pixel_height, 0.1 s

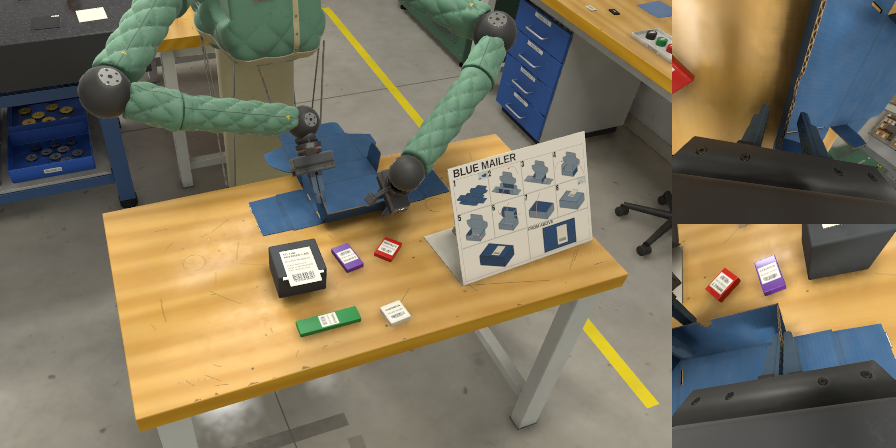R 0 1102 1274, 24 76 -61, -93 0 -37, 2. L 173 1134 1294, -18 88 44, -33 -47 82, 40. Base. Camera 1177, 3 68 73, 100 -4 0

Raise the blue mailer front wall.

R319200069502500501498 L382204042500500500461 B500500500
